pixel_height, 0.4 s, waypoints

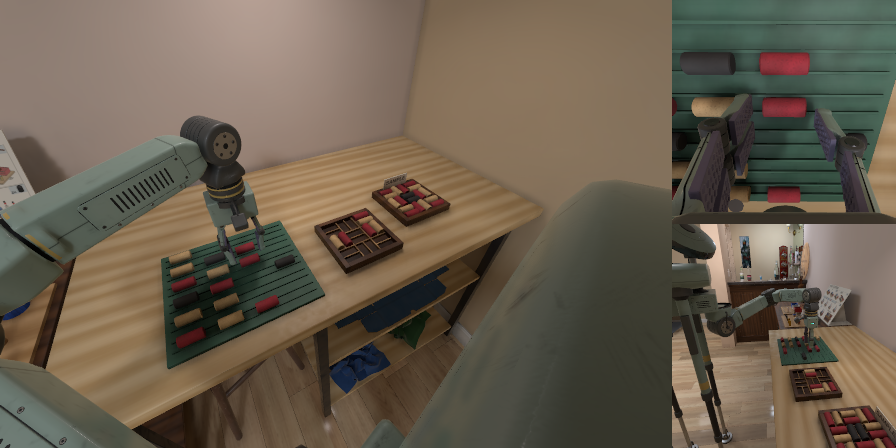R -202 415 406, 0 100 0, 87 0 49, 54. Base. Camera 474, 0 65 76, 100 0 0

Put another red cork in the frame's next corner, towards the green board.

R246252043500499500496 B500500500
